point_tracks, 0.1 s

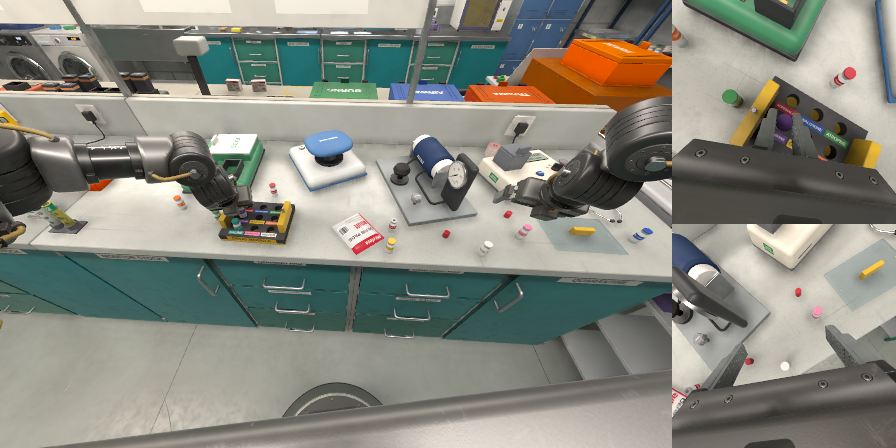R 456 -44 568, 25 11 96, 91 31 -27, 110. L -293 -57 714, -13 12 98, 97 -17 15, 21. Base. Camera 578, 0 -65 -76
0: (556.7, 193.5, 0.453)
1: (494.4, 197.2, 0.586)
2: (555.1, 213.1, 0.551)
10: (225.5, 195.1, 0.596)
11: (245.2, 203.2, 0.717)
12: (231.3, 205.4, 0.710)
base: (0.000, 0.000, 0.000)

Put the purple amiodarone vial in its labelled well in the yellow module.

10: (226.0, 196.8, 0.600)
11: (244.5, 204.8, 0.721)
12: (232.7, 206.7, 0.716)
